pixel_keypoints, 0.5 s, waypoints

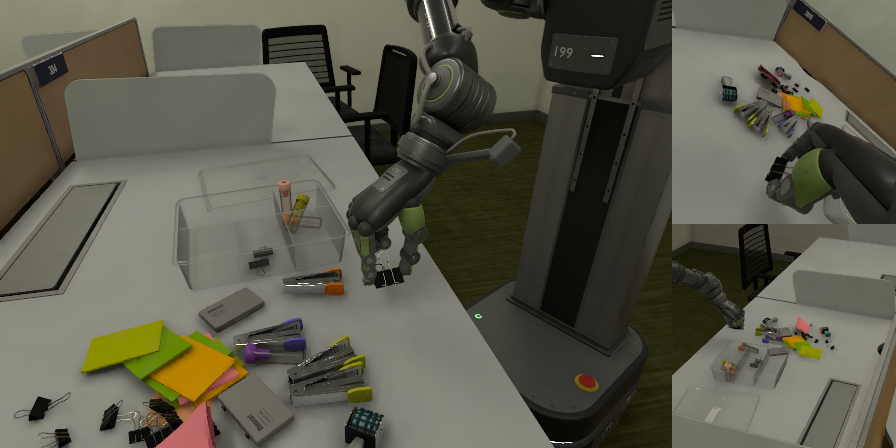R 63 54 548, 14 90 41, -95 24 -22, 18, tips 17 29 113, 17 76 113, 7 50 61, -12 48 55, -26 46 51. Camera 381, -3 -87 -49

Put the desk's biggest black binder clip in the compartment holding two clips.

R508401520525529539511541533t501507499i500495500r500500500l500500500
